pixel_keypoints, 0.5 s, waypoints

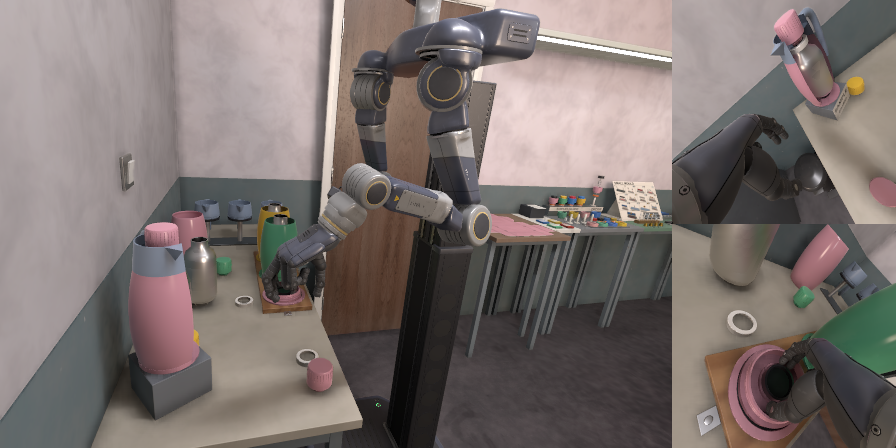R -180 224 1257, -8 95 29, -80 -23 55, 60, tips 15 9 125, 24 83 125, 7 84 125, -10 43 56, -22 42 51. L -75 128 678, -7 95 29, 96 -1 28, 64, tips 15 -7 124, 24 -86 125, 7 -86 125, -10 -40 66, -21 -39 60. Base. Camera 635, 8 -95 -29

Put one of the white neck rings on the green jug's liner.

R448536494456591491438578496t500494500i500506500m500506500r500497503l500498504 L462509500482597501435602499t500500500i500500500m500501500r500500500l500500500 B500500500
